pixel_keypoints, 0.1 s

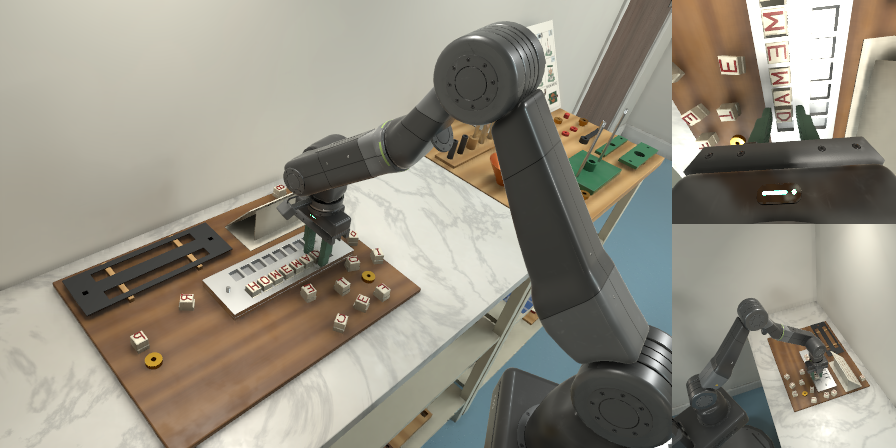R -40 59 1070, -14 77 63, -68 -53 51, 34. Base. Camera 1588, 14 -76 -63

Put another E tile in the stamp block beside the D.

R487469497488551497471528497 B500500500
